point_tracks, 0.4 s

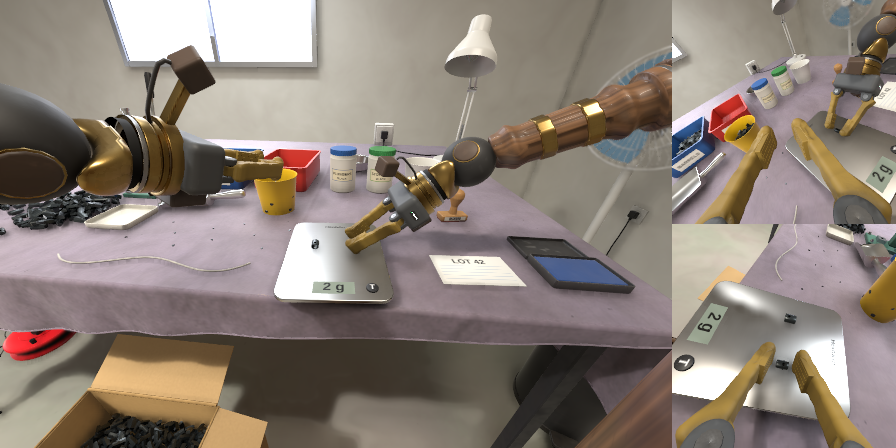R 35 25 429, -77 56 31, 1 -48 88, 23. L -99 -80 330, 50 -15 85, 83 39 -41, 21. Camera 1044, 1 -88 -48
0: (414.4, 196.8, 0.391)
1: (355.6, 243.8, 0.410)
2: (354.1, 230.8, 0.448)
10: (164.5, 156.7, 0.228)
11: (272.5, 168.2, 0.322)
12: (251.3, 159.6, 0.339)

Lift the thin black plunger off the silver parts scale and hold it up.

0: (414.0, 199.6, 0.393)
1: (355.3, 244.6, 0.417)
2: (354.3, 234.5, 0.446)
10: (165.0, 156.7, 0.228)
11: (272.9, 168.2, 0.321)
12: (251.7, 159.6, 0.338)
